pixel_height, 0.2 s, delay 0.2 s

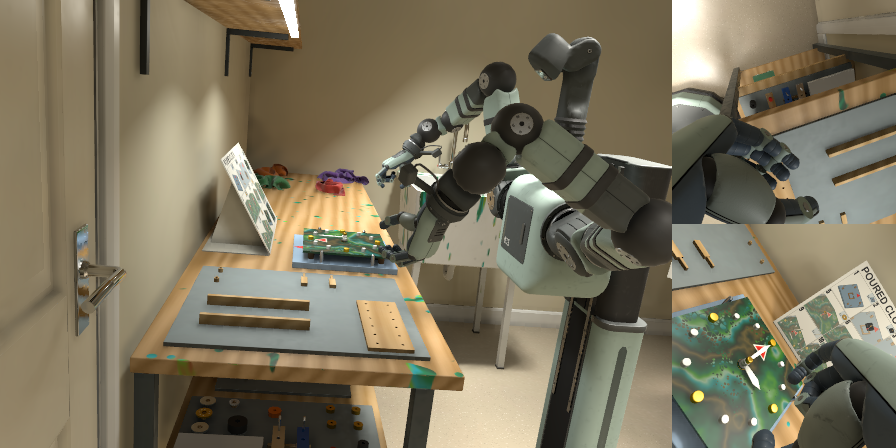R 191 291 1648, 0 100 0, -97 0 -23, 30, tips 13 10 91, 13 69 91, 6 37 62, -9 34 55. L 101 232 873, -61 24 76, -15 -97 19, 25, tips 12 -21 105, 18 -58 106, 4 -58 106, -10 -58 102. Base. Camera 500, 2 24 97, 100 -9 0

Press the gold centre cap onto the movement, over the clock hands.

done
